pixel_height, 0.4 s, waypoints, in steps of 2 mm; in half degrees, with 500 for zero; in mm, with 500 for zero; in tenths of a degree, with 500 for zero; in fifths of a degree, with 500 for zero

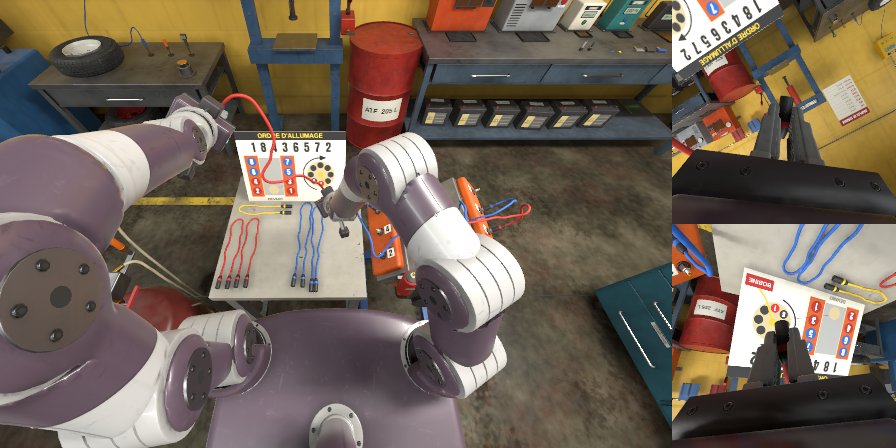R -26 650 513, -19 71 68, -87 20 -46, 15. L -252 324 484, -14 40 91, -76 -62 16, 14. Base. Head 0 57. Camera 1748, 0 84 54, 100 0 0

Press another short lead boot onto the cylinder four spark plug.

R362187596465523505485 L255150667471490456486
